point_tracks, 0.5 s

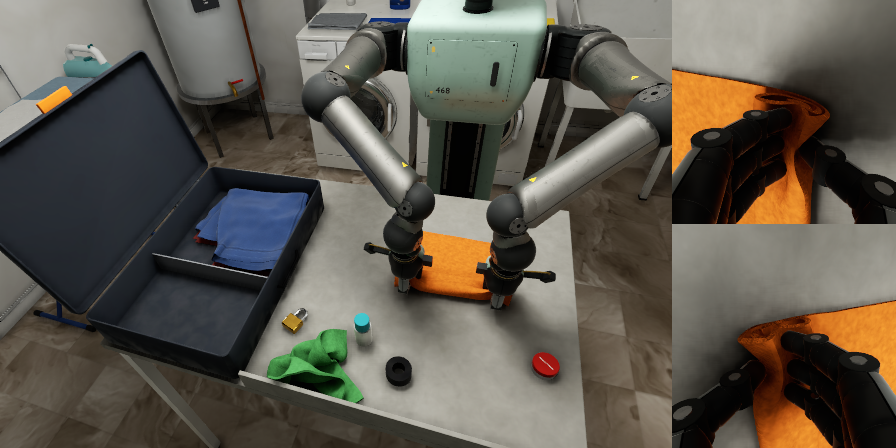R 177 124 1024, 20 45 87, 26 -88 39, 15, tips 0 -23 146, 23 7 148, 0 10 147, -23 6 148. L 370 151 966, 21 44 87, -26 88 -38, 10, tips 0 21 145, 23 -3 146, 0 -7 148, -23 -4 147. Base. Camera 853, -10 -71 -70
0: (404.9, 255.3, 0.919)
1: (406.0, 280.7, 1.017)
2: (408.8, 267.2, 1.031)
3: (0.000, -0.023, 0.146)
4: (0.023, 0.007, 0.148)
5: (0.000, 0.010, 0.147)
6: (-0.023, 0.006, 0.148)
10: (502.9, 270.6, 0.861)
11: (494.9, 294.6, 0.960)
12: (496.5, 282.3, 0.972)
13: (0.000, 0.021, 0.145)
14: (0.023, -0.003, 0.146)
15: (0.000, -0.007, 0.148)
16: (-0.023, -0.004, 0.147)
base: (0.000, 0.000, 0.000)

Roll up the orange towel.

0: (408.2, 238.5, 0.928)
1: (407.1, 272.2, 1.013)
2: (408.8, 265.5, 1.024)
3: (0.000, 0.006, 0.132)
4: (0.023, -0.009, 0.140)
5: (0.000, -0.007, 0.140)
6: (-0.023, -0.010, 0.139)
10: (506.1, 251.9, 0.868)
11: (496.9, 286.4, 0.953)
12: (497.6, 279.1, 0.965)
13: (0.000, -0.007, 0.132)
14: (0.023, 0.010, 0.140)
15: (0.000, 0.010, 0.140)
16: (-0.023, 0.010, 0.140)
